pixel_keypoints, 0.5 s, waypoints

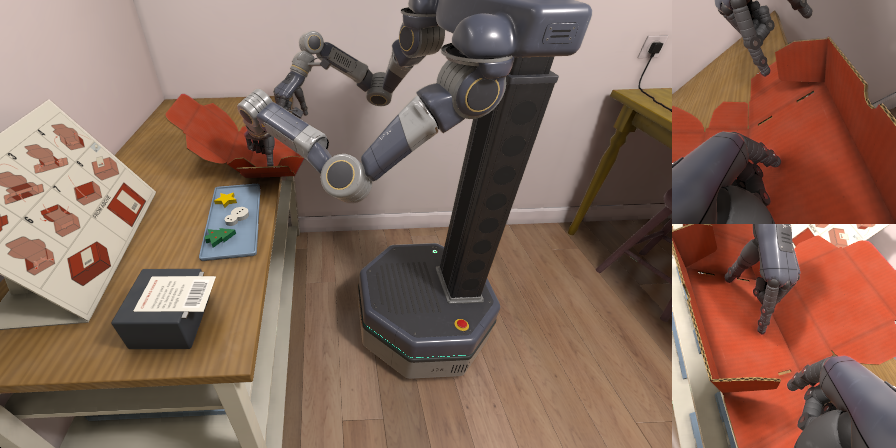R -149 -358 1225, 2 78 63, -74 43 -52, 71, tips 15 -12 123, 15 103 124, 6 44 75, -10 41 66, -21 40 59. L -202 -191 1098, 1 77 64, 24 61 -75, 72, tips 15 13 123, 15 -103 125, 7 -44 74, -10 -40 66, -21 -39 59. Base. Camera 1310, -2 -78 -63

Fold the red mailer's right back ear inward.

R427288549444334547420347545t500500500i500502500m500500500r500500500l500500499 L427352506434418509432400500t499489503i501512502m500500500r500500500l500500499 B500500500
